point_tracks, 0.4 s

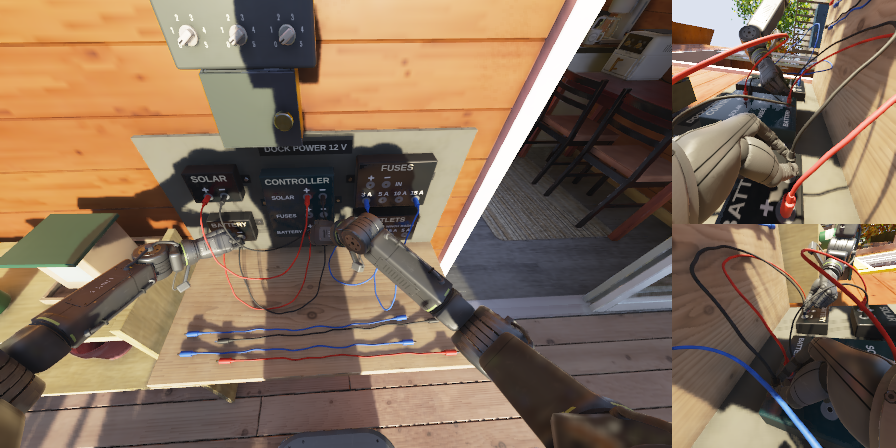R -32 40 701, 4 5 100, -100 -1 4, 1, tips 11 31 105, 14 50 105, 5 38 53, -8 36 47, -18 35 42. L -276 57 703, 27 -5 96, -91 33 27, 3, tips 13 -28 104, 13 -49 106, 6 -38 53, -9 -36 47, -18 -35 43. Base. Camera 654, 0 -70 -71
0: (319.1, 237.4, 0.581)
1: (327.2, 237.1, 0.700)
2: (319.9, 237.0, 0.701)
3: (0.011, 0.031, 0.105)
4: (0.014, 0.050, 0.105)
5: (0.005, 0.038, 0.053)
6: (-0.008, 0.036, 0.047)
7: (-0.018, 0.035, 0.042)
10: (205.7, 249.6, 0.588)
11: (235.0, 244.2, 0.707)
12: (241.3, 241.8, 0.700)
13: (0.013, -0.028, 0.104)
14: (0.013, -0.049, 0.106)
15: (0.006, -0.038, 0.053)
16: (-0.009, -0.036, 0.047)
17: (-0.018, -0.035, 0.043)
base: (0.000, 0.000, 0.000)

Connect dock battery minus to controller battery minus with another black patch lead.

0: (319.1, 236.3, 0.583)
1: (327.0, 236.1, 0.702)
2: (320.0, 236.0, 0.703)
3: (0.013, 0.041, 0.102)
4: (0.015, 0.041, 0.102)
6: (-0.009, 0.036, 0.046)
10: (206.0, 248.5, 0.590)
11: (235.5, 243.2, 0.708)
12: (241.1, 241.0, 0.703)
13: (0.014, -0.041, 0.100)
14: (0.015, -0.036, 0.102)
15: (0.005, -0.038, 0.052)
17: (-0.018, -0.034, 0.043)
